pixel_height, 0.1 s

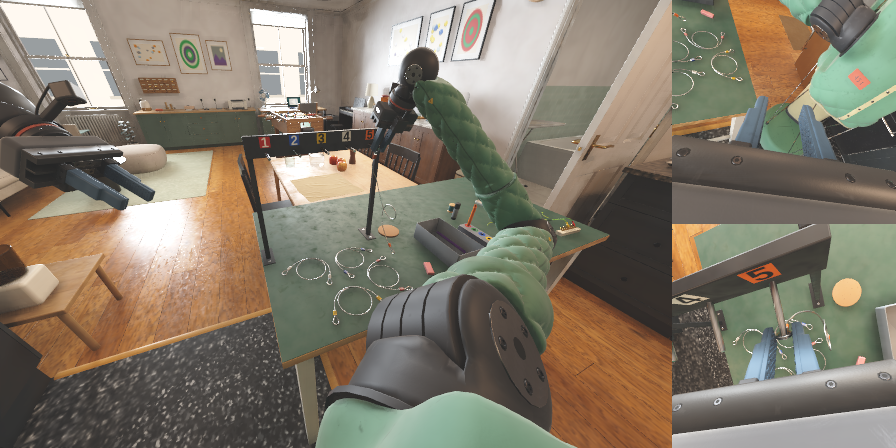R 129 168 697, -28 90 34, 92 15 36, 19. L -309 154 316, 83 53 -17, -9 -18 -98, 36. Camera 553, 1 54 84, 100 -1 0

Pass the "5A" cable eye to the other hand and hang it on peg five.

R374145384500500500481 L131195399
